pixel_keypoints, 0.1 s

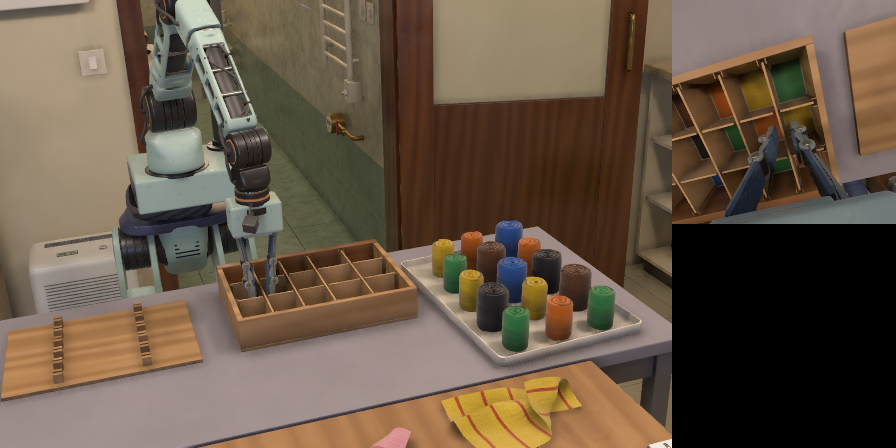R -143 123 1641, 5 92 39, -96 15 -25, 22. Base. Camera 801, -5 -92 -39

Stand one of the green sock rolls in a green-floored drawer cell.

R418495496444576499403588492 B500500500
